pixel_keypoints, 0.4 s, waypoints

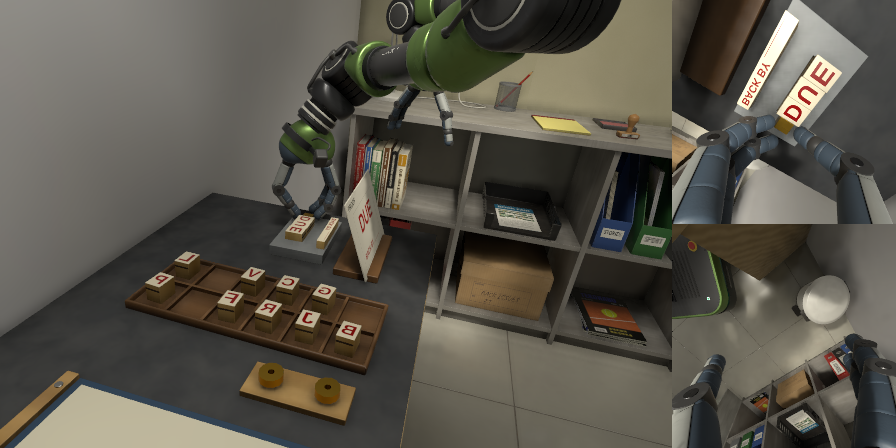R 185 -205 999, -8 90 44, -69 -36 63, 126, tips 0 -75 146, 12 74 147, -12 74 147. L -50 -25 787, -4 90 43, -97 7 -22, 18, tips 0 19 145, 12 -18 146, -12 -13 145. Base. Camera 363, 8 -90 -44

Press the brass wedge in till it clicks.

R592275499611372500557348500 L481362487468466489487465488t500497501i500504501m500501502 B500500500
